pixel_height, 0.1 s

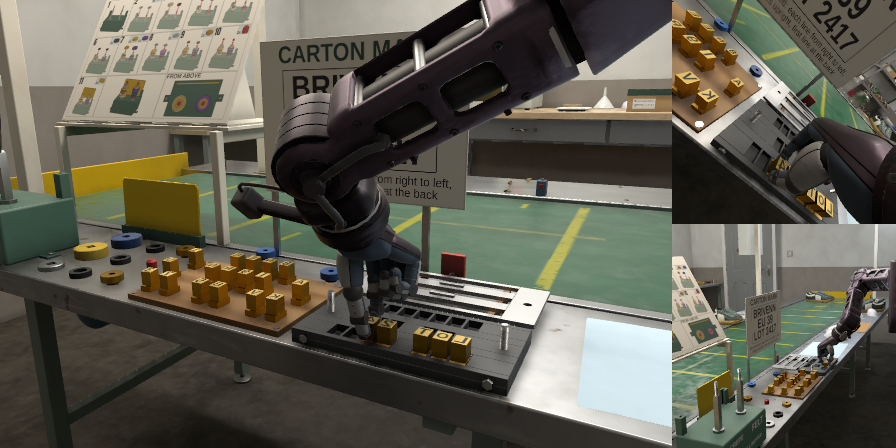R 30 218 480, 3 100 -2, 51 0 86, 5, tips 13 27 105, 13 51 106, 6 37 55, -8 35 49, -18 34 45. Base. Camera 242, 0 24 97, 100 1 0

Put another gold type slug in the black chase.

R369320025500500500495t500501500i500499500m500500501r500500500l500500500
